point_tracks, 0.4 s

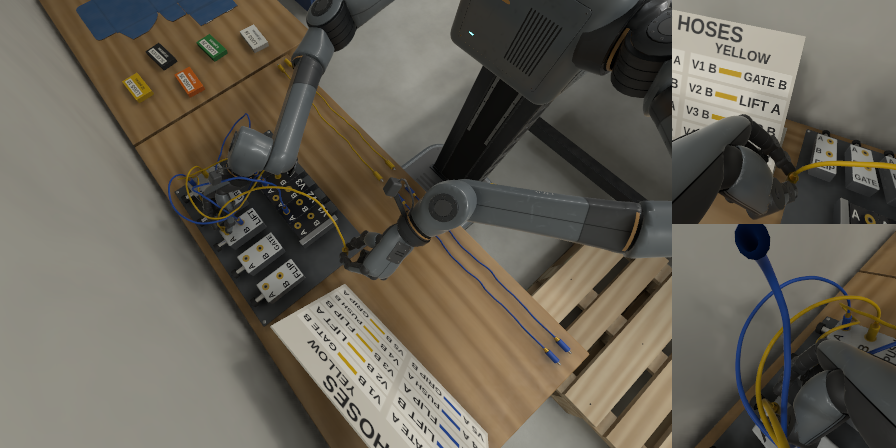R -273 3 741, -1 91 42, -84 -24 49, 13, tips 19 26 124, 25 65 125, 6 44 75, -13 40 67. L 27 57 621, -56 -3 83, 29 -94 17, 0, tips 16 -36 123, 24 -58 124, 6 -45 63, -14 -42 56. Base. Camera 754, -5 -34 -94
0: (214.1, 175.9, 0.690)
1: (226.4, 225.8, 0.733)
2: (217.6, 222.5, 0.749)
3: (0.019, 0.026, 0.124)
4: (0.025, 0.065, 0.125)
5: (0.006, 0.044, 0.075)
6: (-0.013, 0.040, 0.067)
10: (390.8, 258.2, 0.522)
11: (349.8, 246.3, 0.623)
12: (347.1, 255.8, 0.619)
13: (0.016, -0.036, 0.123)
14: (0.024, -0.058, 0.124)
15: (0.006, -0.045, 0.063)
16: (-0.014, -0.042, 0.056)
base: (0.000, 0.000, 0.000)

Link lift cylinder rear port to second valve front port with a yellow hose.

0: (210.5, 147.8, 0.659)
1: (223.4, 201.6, 0.702)
2: (214.6, 198.9, 0.718)
3: (0.017, 0.027, 0.124)
4: (0.025, 0.066, 0.126)
10: (387.2, 252.5, 0.524)
11: (347.2, 241.2, 0.625)
12: (344.3, 250.6, 0.622)
13: (0.021, -0.055, 0.116)
14: (0.023, -0.039, 0.115)
16: (-0.013, -0.042, 0.056)
